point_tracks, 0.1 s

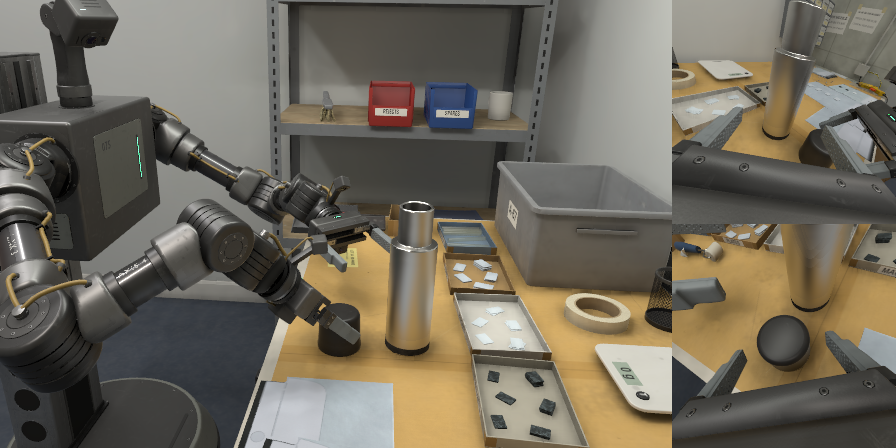R -8 160 911, 58 53 61, 55 30 -78, 110. L 58 60 986, 55 49 -67, -82 19 -54, 110. Camera 1275, 2 -94 -35
0: (284.8, 284.9, 0.838)
1: (310.7, 301.9, 0.962)
2: (352.5, 335.9, 0.861)
10: (330.7, 223.3, 1.067)
11: (337.7, 263.9, 0.951)
12: (394.1, 248.0, 1.021)

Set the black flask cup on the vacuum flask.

0: (297.4, 294.3, 0.857)
1: (321.4, 309.9, 0.981)
2: (363.3, 344.0, 0.879)
10: (330.8, 223.4, 1.067)
11: (337.7, 263.9, 0.951)
12: (394.2, 248.0, 1.021)
